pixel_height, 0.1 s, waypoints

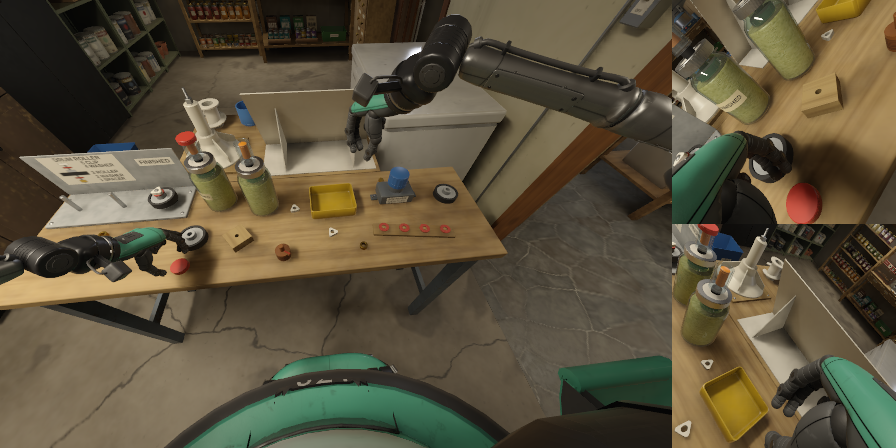R 58 291 409, -2 100 0, -54 -1 84, 21, tips 15 29 124, 24 65 126, 6 65 125, -10 40 66, -21 39 59. L -408 512 261, 0 100 0, -30 0 -95, 52, tips 15 -13 124, 23 -80 125, 7 -81 125, -10 -40 66, -21 -39 60. Base. Camera 555, 1 81 59, 100 -1 0

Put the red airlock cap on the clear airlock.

R366150264499499499500t499500500i500500500m500500500r500500499l499500500 L171259044500500500501t500499500i500500500m500501500r500500500l500500500 B500500500
